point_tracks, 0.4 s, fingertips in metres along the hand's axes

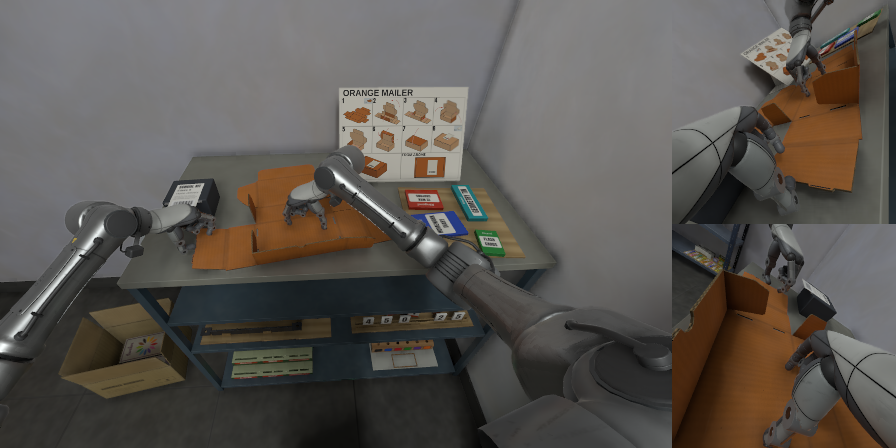R -90 1 803, -2 71 70, -98 -16 13, 61, tips 9 -6 133, 14 96 135, 7 47 79, -11 44 70. L -349 41 738, 16 56 81, -63 69 -36, 23, tips 15 -22 123, 18 -74 124, 7 -47 80, -11 -44 71. Base. Head -19 44. Camera 1409, 0 -73 -69
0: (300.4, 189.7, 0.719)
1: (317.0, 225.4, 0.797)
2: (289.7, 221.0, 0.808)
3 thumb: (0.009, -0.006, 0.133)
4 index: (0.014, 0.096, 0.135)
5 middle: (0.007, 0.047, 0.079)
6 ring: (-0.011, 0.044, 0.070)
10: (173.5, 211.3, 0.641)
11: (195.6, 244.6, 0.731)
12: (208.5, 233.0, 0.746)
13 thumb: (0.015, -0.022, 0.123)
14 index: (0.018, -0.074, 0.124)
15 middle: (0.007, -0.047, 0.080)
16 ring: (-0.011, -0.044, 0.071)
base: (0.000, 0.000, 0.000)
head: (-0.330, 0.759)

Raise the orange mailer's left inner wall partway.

0: (300.1, 196.0, 0.733)
1: (314.7, 230.4, 0.811)
2: (292.8, 227.3, 0.820)
3 thumb: (0.011, 0.002, 0.134)
4 index: (0.016, 0.100, 0.136)
5 middle: (0.007, 0.047, 0.078)
10: (182.4, 204.5, 0.636)
11: (206.0, 237.0, 0.727)
12: (214.7, 229.1, 0.738)
13 thumb: (0.018, -0.035, 0.120)
16 ring: (-0.011, -0.043, 0.071)
head: (-0.328, 0.759)
